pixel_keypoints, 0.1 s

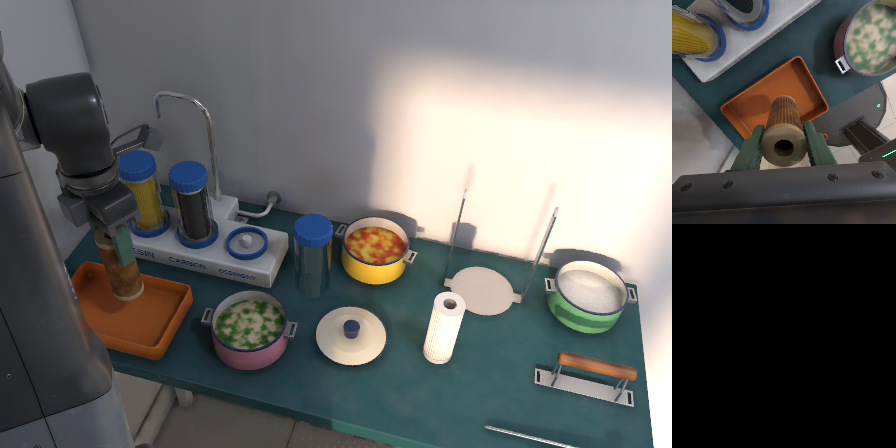R -306 31 857, -3 71 70, 74 49 -46, 43. Camera 1602, 4 -71 -70

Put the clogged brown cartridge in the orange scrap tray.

R258457517268537513289566519
